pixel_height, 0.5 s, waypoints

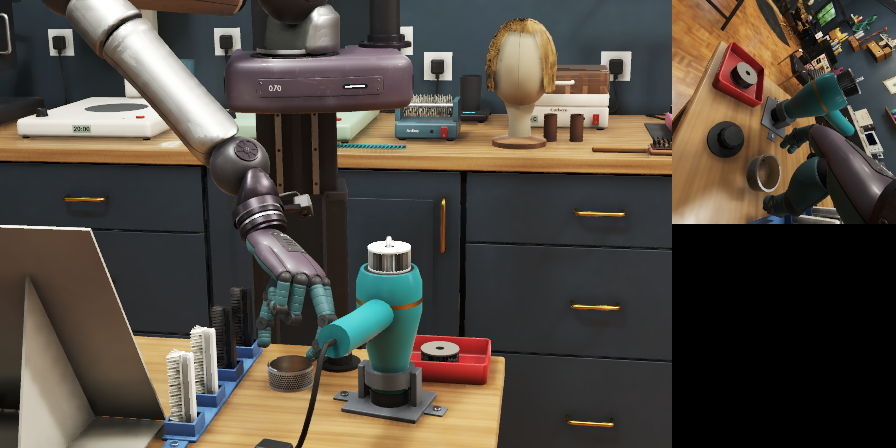R -63 445 1152, -16 95 -26, 77 -5 -64, 71, tips 15 4 125, 24 90 126, 6 90 126, -10 40 66, -21 39 60. Base. Camera 497, 0 25 97, 100 2 0

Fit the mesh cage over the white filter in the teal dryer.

R290367020500500500464t500506500i500484500m500489499r500501500l500500500 B500500500
